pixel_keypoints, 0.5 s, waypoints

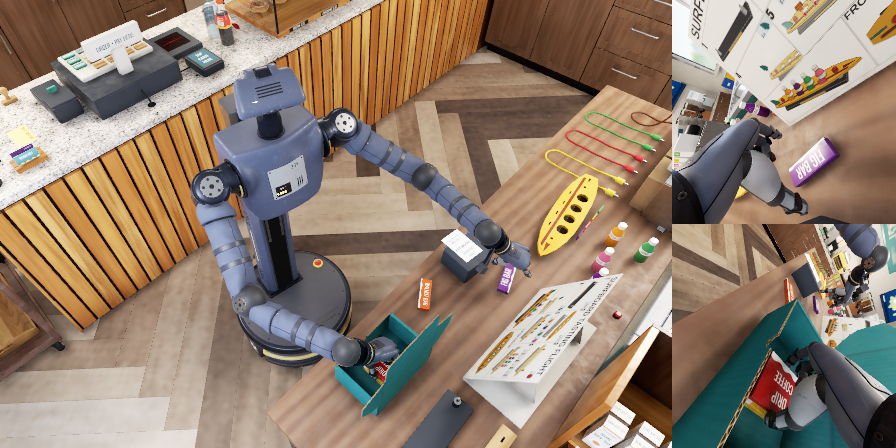R 140 402 1356, 26 76 60, 70 -57 42, 48, tips 14 4 124, 16 88 126, 6 45 63, -10 43 56, -22 42 51. L 560 142 1508, 18 35 92, -89 -33 30, 68, tips 14 10 123, 15 -102 125, 6 -43 74, -10 -40 66, -21 -39 59. Base. Camera 1349, -2 -62 -78

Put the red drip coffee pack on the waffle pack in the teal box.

R539669499539721497556693500t500499500i501502500m500500500r500499501l501499500 L679551503663561501683573505t501485501i500513500m500500500r500500500l501500499 B500500500
